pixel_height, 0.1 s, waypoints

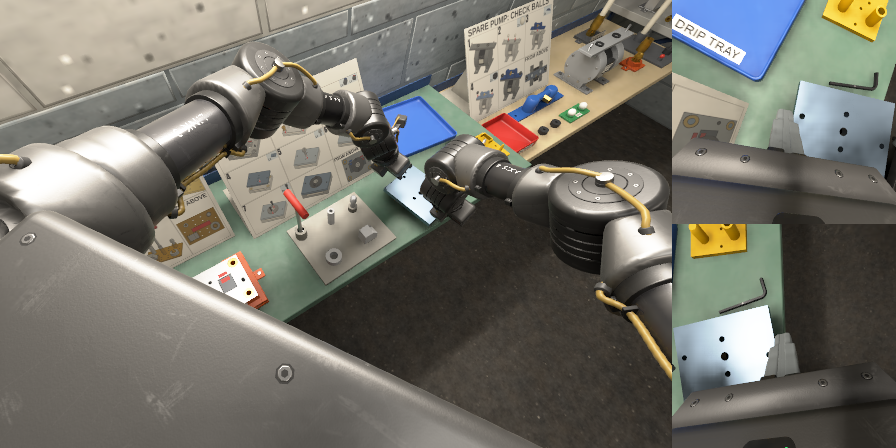R 288 680 459, 37 87 34, 68 0 -73, 0. L 163 680 593, 36 87 34, 68 0 -73, 0. Base. Head 25 58. Camera 731, 0 85 53, 100 0 0

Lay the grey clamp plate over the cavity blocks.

R446210043500499500500 L396173042500500500500 B500500500 E499500
